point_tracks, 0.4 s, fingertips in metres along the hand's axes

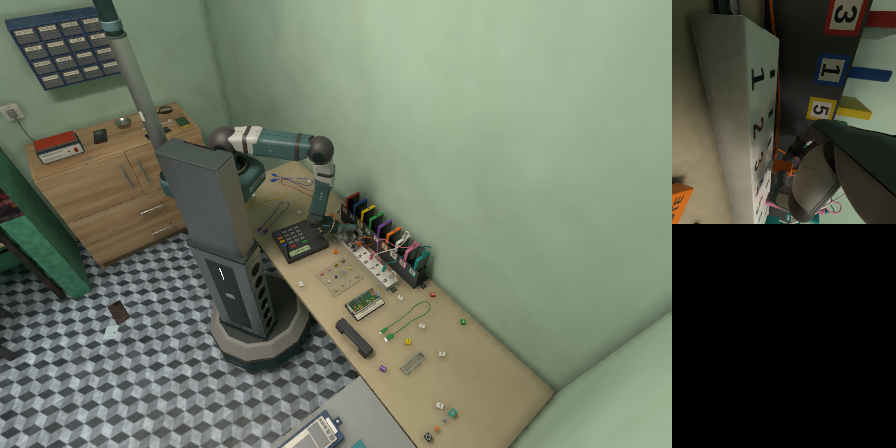R 110 97 1561, 56 83 2, 77 -52 37, 4, tips 17 34 105, 18 60 108, 6 45 63. Base. Camera 1249, 1 -69 -73
0: (344.7, 222.5, 1.559)
1: (357.8, 246.4, 1.557)
2: (361.7, 243.5, 1.566)
3 thumb: (0.017, 0.034, 0.105)
4 index: (0.018, 0.060, 0.108)
5 middle: (0.006, 0.045, 0.063)
base: (0.000, 0.000, 0.000)

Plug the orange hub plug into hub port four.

0: (345.7, 222.4, 1.553)
1: (357.6, 246.9, 1.558)
2: (361.1, 244.5, 1.565)
3 thumb: (0.019, 0.043, 0.102)
4 index: (0.020, 0.052, 0.103)
